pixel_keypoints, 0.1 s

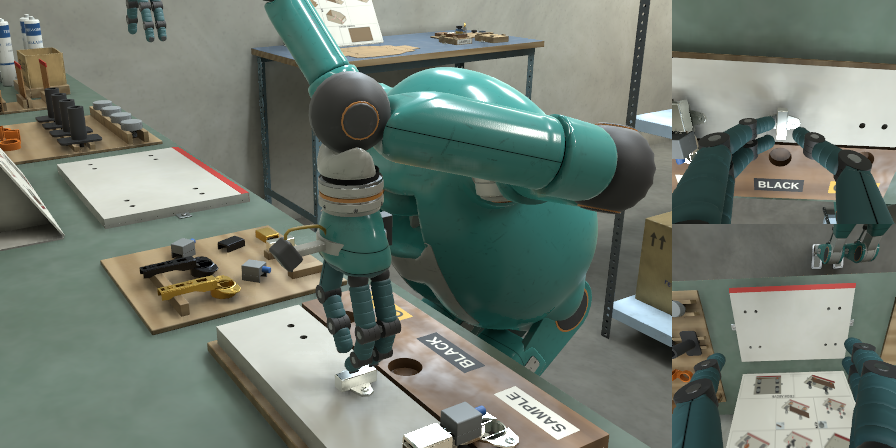R -366 -370 1456, 2 94 35, 51 29 -81, 126, tips 0 -75 146, 12 74 147, -12 74 147. L 17 121 757, 2 94 35, -50 -29 82, 19, tips 0 18 145, 12 -18 146, -12 -18 146. Base. Camera 447, -2 -94 -35

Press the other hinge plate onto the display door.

R302125500 L507469520499624520520648516t500502500i500500500m500499500 B500500500
